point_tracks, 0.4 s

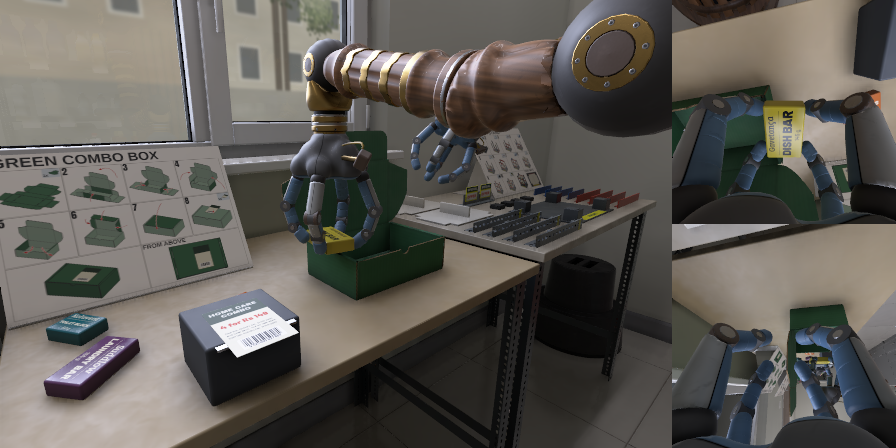R 247 -139 954, -55 84 -6, -17 -18 -97, 53, tips 0 -36 179, 37 0 179, 0 36 179, -36 0 179. L -11 22 656, 0 97 25, -31 24 -92, 77, tips 0 49 178, 49 0 177, 1 -48 177, -49 1 177. Base. Camera 1067, -1 -97 -26
0: (453.8, 131.8, 0.962)
1: (428.5, 174.0, 0.989)
2: (430.8, 164.8, 0.919)
3: (0.000, -0.036, 0.179)
4: (0.037, 0.000, 0.179)
5: (0.000, 0.036, 0.179)
6: (-0.036, 0.000, 0.179)
10: (328.8, 168.2, 0.625)
11: (319.7, 243.5, 0.611)
12: (337.3, 228.6, 0.701)
13: (0.000, 0.049, 0.178)
14: (0.049, 0.000, 0.177)
15: (0.001, -0.048, 0.177)
16: (-0.049, 0.001, 0.177)
base: (0.000, 0.000, 0.000)

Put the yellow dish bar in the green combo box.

0: (453.6, 132.0, 0.962)
1: (428.4, 174.1, 0.990)
2: (430.7, 165.0, 0.919)
3: (0.000, -0.037, 0.179)
4: (0.036, 0.000, 0.179)
5: (0.000, 0.037, 0.179)
10: (369.9, 165.2, 0.687)
11: (367.5, 232.7, 0.678)
12: (370.5, 221.4, 0.757)
13: (0.000, 0.044, 0.176)
14: (0.041, 0.007, 0.174)
15: (-0.004, -0.041, 0.175)
16: (-0.042, -0.003, 0.175)
